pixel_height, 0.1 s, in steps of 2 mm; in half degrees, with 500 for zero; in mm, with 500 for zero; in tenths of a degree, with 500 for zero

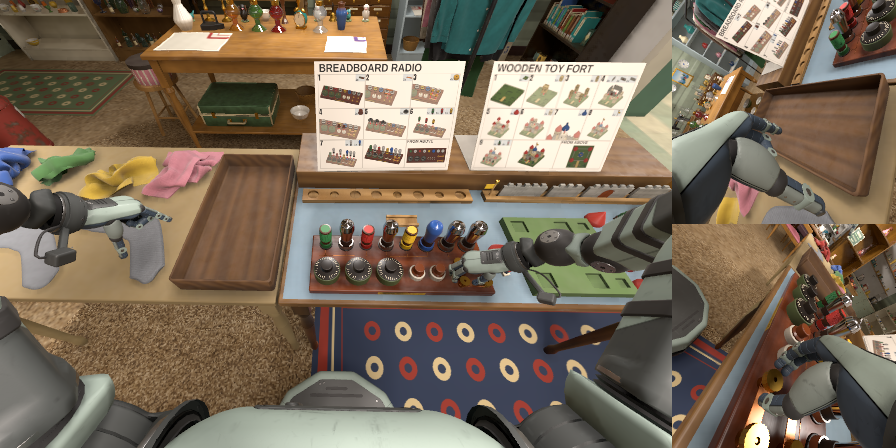R 322 585 263, 0 100 1, -97 0 25, 34, tips 13 16 104, 20 62 105, 5 62 105, -9 34 55. L -374 422 283, 0 100 0, -52 0 -86, 61, tips 12 11 103, 13 -89 104, 5 -36 62, -9 -34 55. Base. Camera 1397, 0 80 59, 100 -1 0

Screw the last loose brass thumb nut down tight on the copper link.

R464279406499447499499t500500500i500500500m500500500r500500500 L145234488500500500501t500500500i500499500m500500500r500500500 B500500500
